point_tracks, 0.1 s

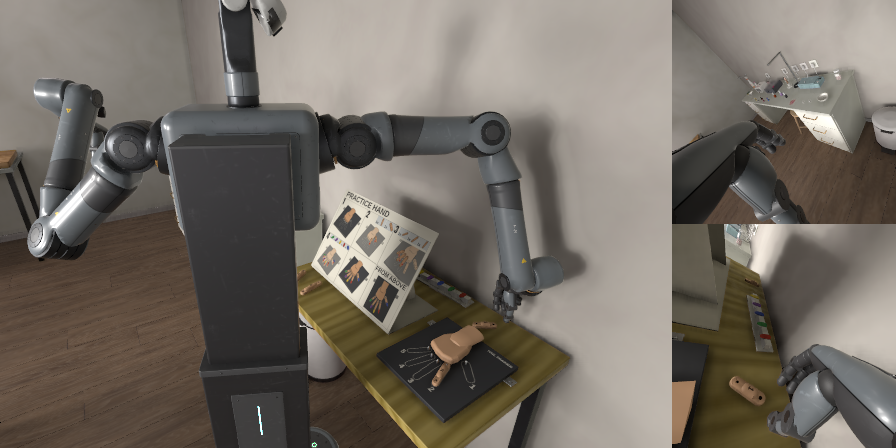R 476 249 1031, -1 91 40, 8 -40 91, 36, tips 17 21 124, 26 73 125, 6 73 124, -13 40 67. L -663 -179 1049, 0 91 41, 10 41 -91, 96, tips 17 13 122, 29 -106 123, 6 -107 125, -18 -107 121. Base. Camera 716, 0 -91 -42
0: (511.5, 274.5, 0.983)
1: (506.1, 317.0, 1.006)
2: (499.4, 304.7, 1.057)
3: (0.017, 0.021, 0.124)
4: (0.026, 0.073, 0.125)
5: (0.006, 0.073, 0.124)
6: (-0.013, 0.040, 0.067)
10: (93.8, 118.3, 0.999)
11: (95.1, 166.6, 0.996)
12: (114.1, 156.2, 1.101)
13: (0.017, 0.013, 0.122)
14: (0.029, -0.106, 0.123)
15: (0.006, -0.107, 0.125)
16: (-0.018, -0.107, 0.121)
base: (0.000, 0.000, 0.000)

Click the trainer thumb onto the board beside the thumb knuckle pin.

0: (508.1, 274.7, 0.985)
1: (502.9, 317.4, 1.008)
2: (496.2, 304.7, 1.060)
3: (0.017, 0.020, 0.124)
5: (0.006, 0.074, 0.124)
6: (-0.013, 0.041, 0.066)
10: (93.7, 118.3, 0.999)
11: (95.1, 166.6, 0.996)
12: (114.1, 156.2, 1.101)
